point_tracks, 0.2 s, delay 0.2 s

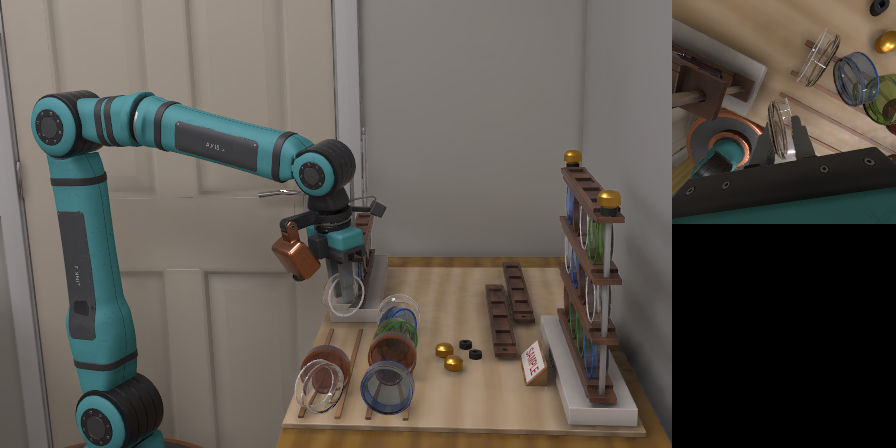R 12 118 1528, 14 94 30, 55 18 -82, 22. Camera 560, -3 -97 -23
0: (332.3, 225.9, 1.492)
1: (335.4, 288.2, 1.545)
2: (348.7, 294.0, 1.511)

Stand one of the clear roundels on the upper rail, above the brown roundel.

0: (324.3, 144.2, 1.476)
1: (326.3, 211.9, 1.518)
2: (335.6, 213.1, 1.506)
